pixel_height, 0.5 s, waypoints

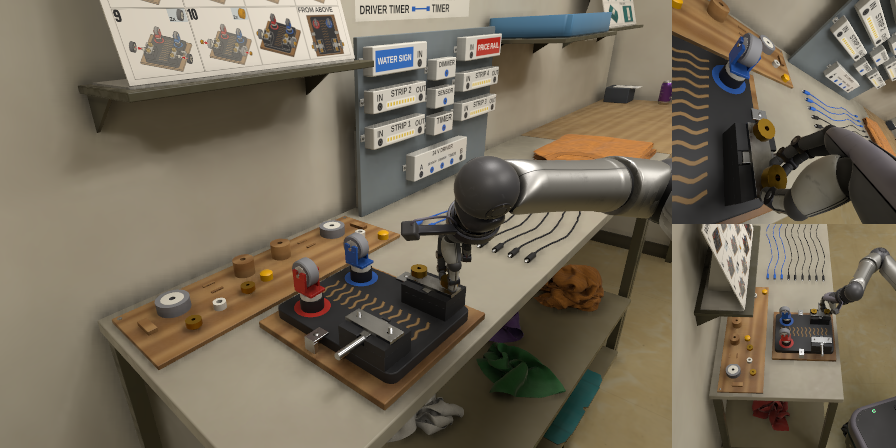R 150 349 574, -1 100 0, 5 0 100, 18, tips 11 24 104, 20 55 106, 5 55 105, -8 36 47. Base. Camera 426, -2 40 92, 100 5 0

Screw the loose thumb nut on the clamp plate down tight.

R449277078500503499485t505513496i499491497m499494498r500500500 B500500500
